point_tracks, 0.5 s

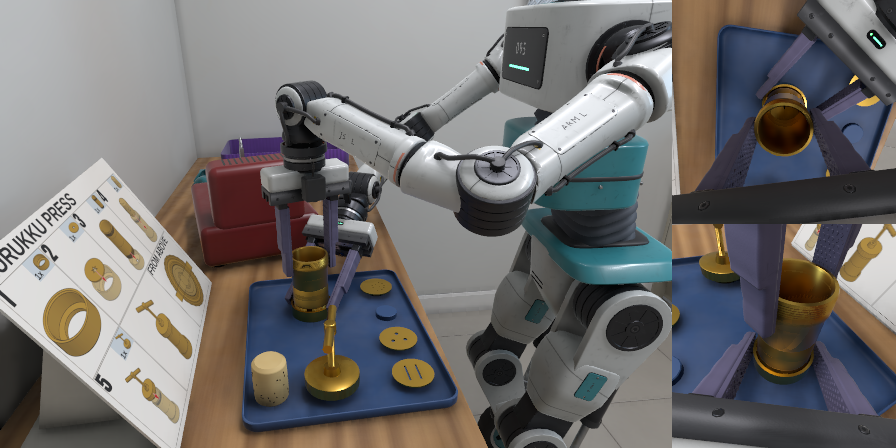R -42 133 823, -35 79 -50, -90 -14 41, 69. L -44 64 793, 2 92 38, 91 -18 37, 63. Base. Camera 461, -3 -92 -38
0: (335.1, 243.4, 0.884)
1: (334.0, 305.4, 0.805)
2: (288.6, 294.9, 0.841)
10: (305.0, 193.2, 0.747)
11: (331.3, 256.7, 0.809)
12: (284.4, 267.1, 0.778)
base: (0.000, 0.000, 0.000)

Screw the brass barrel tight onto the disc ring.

0: (335.2, 243.5, 0.883)
1: (331.4, 304.9, 0.807)
2: (291.0, 295.5, 0.839)
10: (304.3, 193.5, 0.747)
11: (326.5, 268.1, 0.771)
12: (290.6, 256.0, 0.815)
